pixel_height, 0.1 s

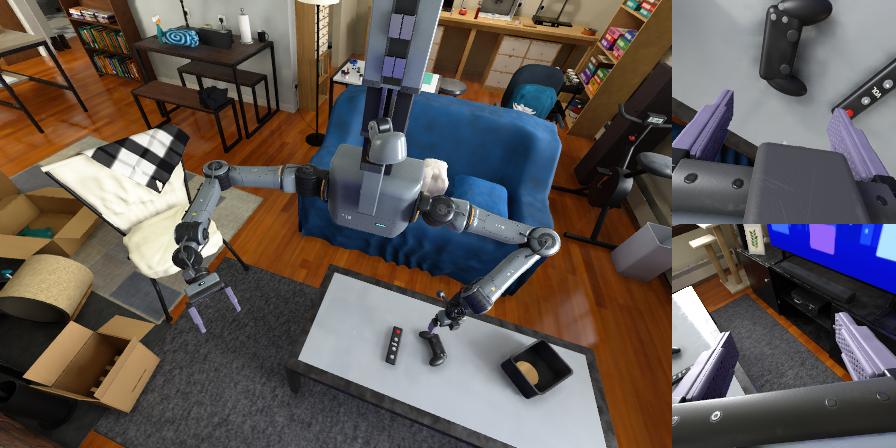R -291 811 362, 59 31 -74, -78 0 -62, 94. L 502 1145 488, 0 100 -1, -98 0 -19, 94. Base. Camera 1310, 4 74 67, 100 -5 0

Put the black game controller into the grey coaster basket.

R221319477 L440329143
